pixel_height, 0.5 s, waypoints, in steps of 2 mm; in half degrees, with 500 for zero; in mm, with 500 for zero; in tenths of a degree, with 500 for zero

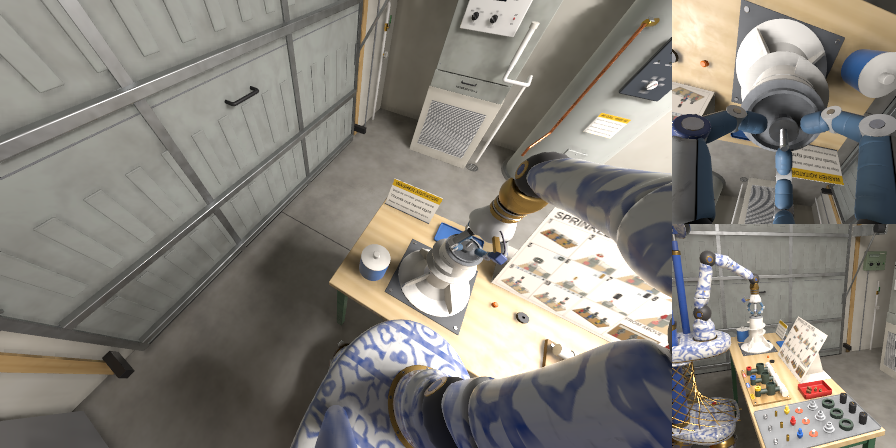R 338 508 281, -1 100 3, -69 -3 73, 37, tips 0 -26 132, 23 13 132, -23 13 132. Base. Camera 1483, 0 82 57, 100 0 0

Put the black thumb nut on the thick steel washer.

R475236511498500498503t500499500i501501500m499501500
